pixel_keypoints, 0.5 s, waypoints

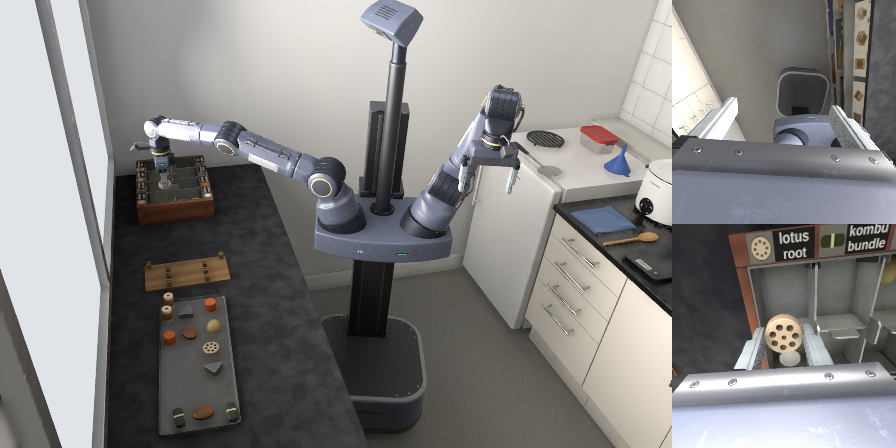R -634 -153 2155, -5 83 56, -28 -55 79, 43. L 381 -94 1486, -5 83 56, -100 -5 -1, 110. Base. Camera 1248, 5 -83 -56

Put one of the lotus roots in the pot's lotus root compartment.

R326408511331455513330445509 L656381500622442500672446500 B500500500
